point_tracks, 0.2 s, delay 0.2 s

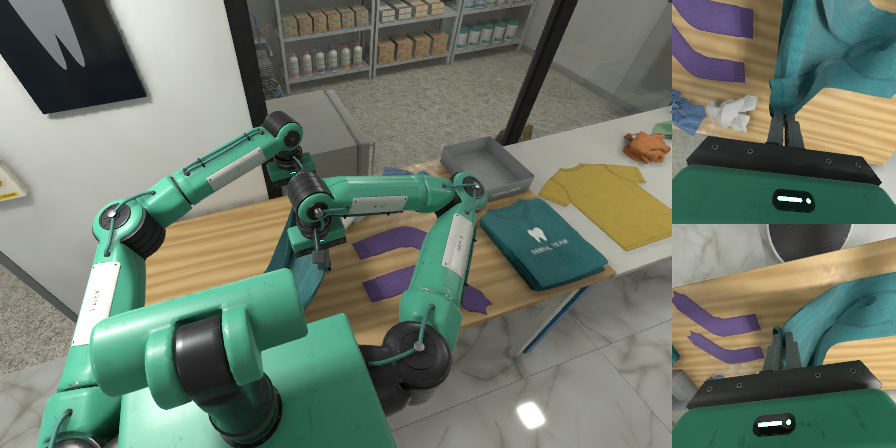R -31 87 797, 8 66 75, -95 29 -15, 6. L -101 -70 941, 8 66 74, -95 29 -15, 4. Base. Camera 990, -2 -67 -74
0: (314.6, 227.2, 0.707)
1: (326.9, 259.7, 0.799)
2: (315.9, 263.2, 0.795)
10: (289.0, 161.3, 0.852)
11: (292.8, 198.1, 0.939)
12: (301.4, 195.6, 0.943)
base: (0.000, 0.000, 0.000)

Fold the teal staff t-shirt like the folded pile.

0: (296.0, 235.9, 0.705)
1: (309.6, 267.8, 0.796)
2: (301.1, 270.6, 0.793)
10: (273.6, 168.4, 0.849)
11: (280.1, 204.3, 0.937)
12: (287.3, 202.1, 0.940)
